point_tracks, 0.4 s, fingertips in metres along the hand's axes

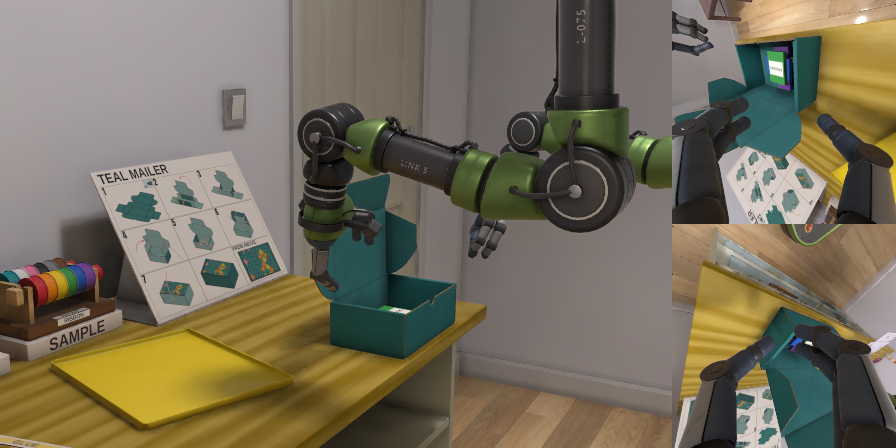R 260 45 1545, -37 91 -17, 18 -11 -98, 21, tips 0 -19 145, 12 20 146, -12 19 146. L 17 54 1292, 26 55 79, -50 78 -38, 75, tips 0 46 146, 12 -46 147, -12 -45 147. Base. Camera 478, 1 -98 -20
0: (498.8, 188.4, 1.566)
1: (472.8, 248.4, 1.566)
2: (480.5, 246.6, 1.525)
3 thumb: (0.000, -0.019, 0.145)
4 index: (0.012, 0.020, 0.146)
5 middle: (-0.012, 0.019, 0.146)
10: (325.4, 214.3, 1.197)
11: (330.8, 283.0, 1.274)
12: (361.5, 234.0, 1.310)
13 thumb: (0.000, 0.046, 0.146)
14 index: (0.012, -0.046, 0.147)
15 middle: (-0.012, -0.045, 0.147)
base: (0.000, 0.000, 0.000)

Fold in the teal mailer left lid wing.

0: (482.4, 193.8, 1.528)
1: (458.4, 255.8, 1.531)
2: (464.3, 256.3, 1.505)
3 thumb: (0.000, -0.011, 0.145)
4 index: (0.012, 0.013, 0.146)
5 middle: (-0.012, 0.013, 0.146)
10: (279.3, 221.8, 1.179)
11: (307.1, 268.5, 1.281)
12: (324.5, 208.9, 1.290)
13 thumb: (0.000, 0.047, 0.146)
14 index: (0.012, -0.045, 0.146)
